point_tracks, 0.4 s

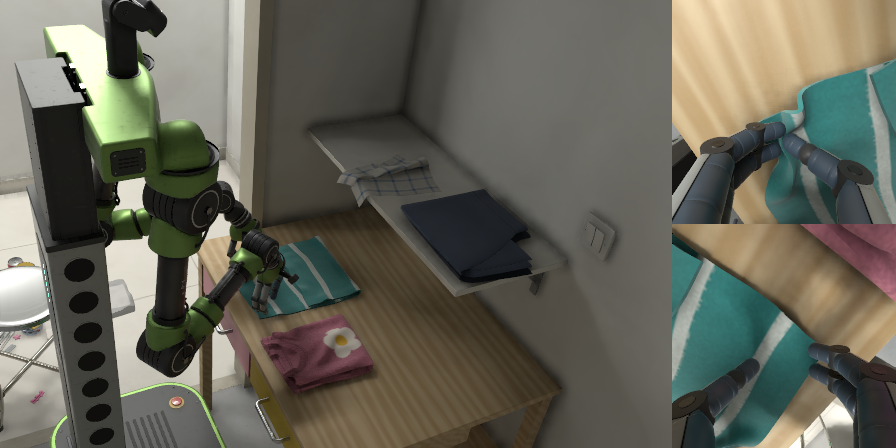R -187 212 1963, -12 83 55, -41 46 -79, 48, tips 0 -33 145, 12 32 147, -12 32 147. L -269 112 2109, -10 81 58, 100 7 7, 0, tips 0 8 142, 12 -7 144, -12 -9 145. Base. Camera 2104, 10 -81 -58
0: (269.7, 265.5, 1.898)
1: (272.7, 293.8, 1.990)
2: (260.7, 307.3, 1.936)
3: (0.000, -0.033, 0.145)
4: (0.012, 0.032, 0.147)
5: (-0.012, 0.032, 0.147)
10: (244.6, 228.1, 2.040)
11: (247.0, 261.2, 2.110)
12: (240.2, 260.7, 2.108)
13: (0.000, 0.008, 0.142)
14: (0.012, -0.007, 0.144)
15: (-0.012, -0.009, 0.145)
base: (0.000, 0.000, 0.000)

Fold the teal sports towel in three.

0: (269.4, 269.2, 1.905)
1: (272.4, 297.1, 1.997)
2: (260.4, 310.8, 1.943)
3: (0.000, -0.034, 0.145)
10: (244.6, 228.3, 2.040)
11: (247.0, 261.3, 2.110)
12: (240.2, 260.9, 2.109)
13: (0.000, -0.008, 0.134)
14: (0.012, 0.006, 0.138)
15: (-0.012, 0.005, 0.139)
